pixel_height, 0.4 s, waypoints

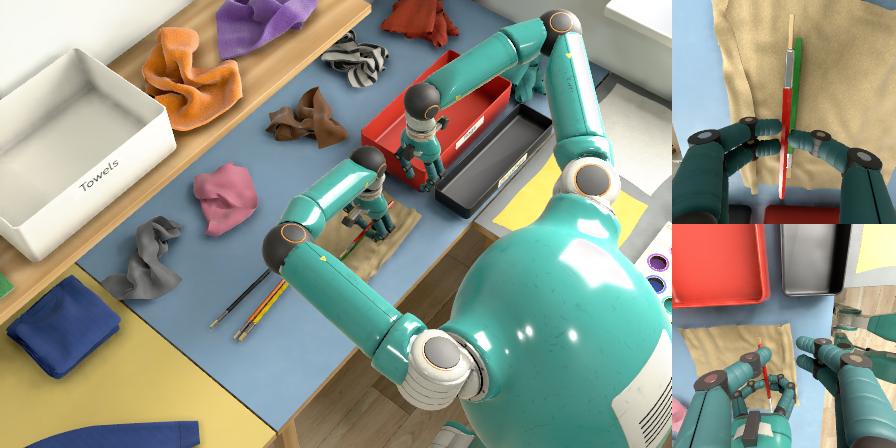R 121 1478 1144, 1 100 -1, 76 -2 -65, 27, tips 0 -22 146, 12 21 147, -12 21 147. L 11 1580 1080, 0 100 0, -78 0 63, 5, tips 0 13 129, 12 -10 130, -12 -10 130. Base. Camera 1614, -3 82 57, 100 4 0

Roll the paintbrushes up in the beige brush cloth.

R418177136500500500501t500500500i500500500m500500500 L367231027500500500495t500498500i500503499m500503498
